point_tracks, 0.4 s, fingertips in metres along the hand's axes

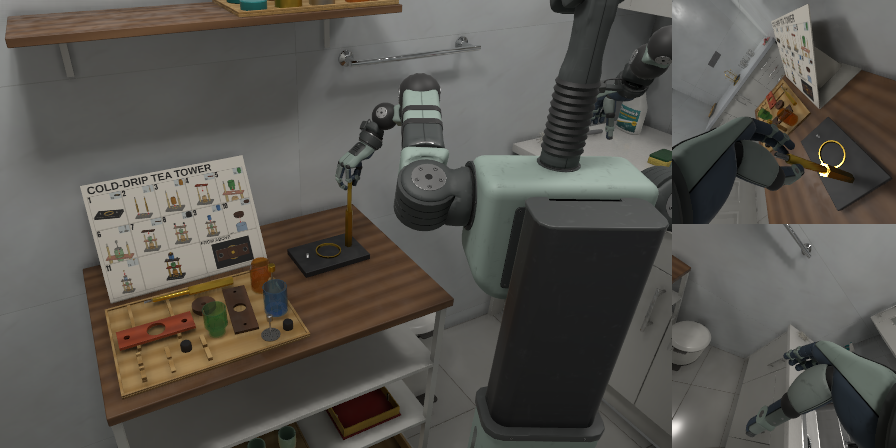R 612 -224 1243, -1 86 52, 1 -52 86, 81, tips 13 -10 103, 18 89 104, 3 90 105, -11 90 102. L 35 -109 1447, -3 86 51, 83 -26 48, 20, tips 13 -23 104, 20 -56 105, 5 -56 105, -8 -34 55. Base. Camera 879, 0 -85 -52
0: (613.8, 74.5, 1.181)
1: (608.8, 134.5, 1.200)
2: (591.0, 118.6, 1.286)
3 thumb: (0.013, -0.010, 0.103)
4 index: (0.018, 0.089, 0.104)
5 middle: (0.003, 0.090, 0.105)
6 ring: (-0.011, 0.090, 0.102)
10: (350.0, 140.9, 1.385)
11: (354.2, 181.0, 1.457)
12: (342.0, 184.3, 1.437)
13 thumb: (0.013, -0.023, 0.104)
14 index: (0.020, -0.056, 0.105)
15 middle: (0.005, -0.056, 0.105)
16 ring: (-0.008, -0.034, 0.055)
base: (0.000, 0.000, 0.000)

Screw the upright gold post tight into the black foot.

0: (613.5, 74.4, 1.180)
1: (608.5, 134.4, 1.200)
2: (590.7, 118.6, 1.286)
10: (350.6, 141.0, 1.387)
11: (351.1, 179.6, 1.465)
12: (346.7, 185.8, 1.432)
13 thumb: (0.013, -0.022, 0.104)
15 middle: (0.005, -0.055, 0.105)
